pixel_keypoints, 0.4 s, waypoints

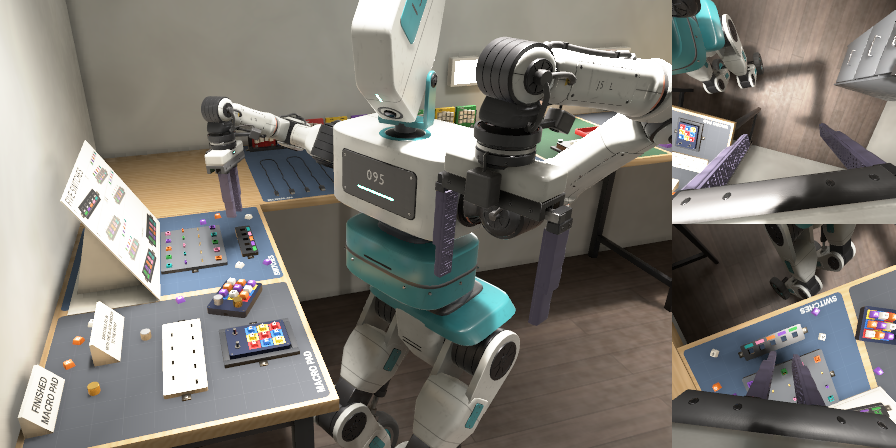R -262 -37 1436, 8 91 40, -23 40 -89, 30. L 185 77 681, 1 90 43, 65 32 -69, 128. Base. Camera 1492, -1 -90 -43

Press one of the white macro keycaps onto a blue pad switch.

R408401578419458573410468577 L661458500704632500603559500 B500500500
